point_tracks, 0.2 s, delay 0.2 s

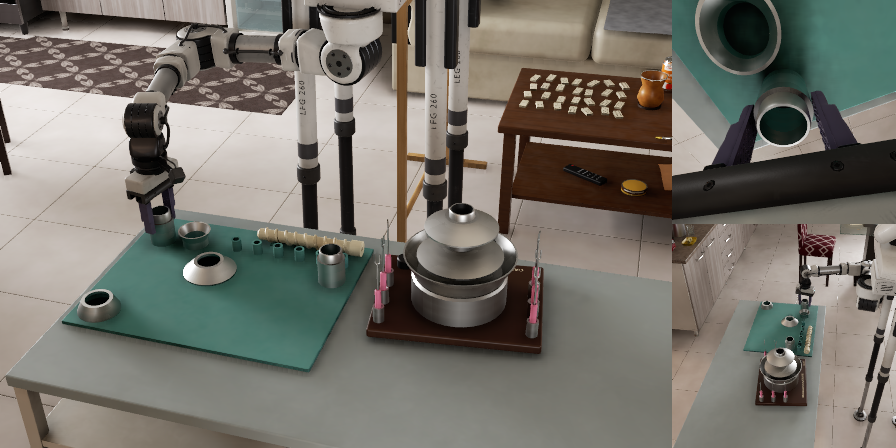R -357 -7 1877, 4 85 53, -50 47 -73, 53. Base. Camera 1024, -4 -85 -53
0: (150.3, 167.2, 1.814)
1: (170.3, 211.0, 1.903)
2: (147.4, 227.9, 1.850)
base: (0.000, 0.000, 0.000)

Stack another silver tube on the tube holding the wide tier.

0: (149.8, 163.7, 1.809)
1: (168.1, 209.1, 1.894)
2: (148.8, 223.1, 1.851)
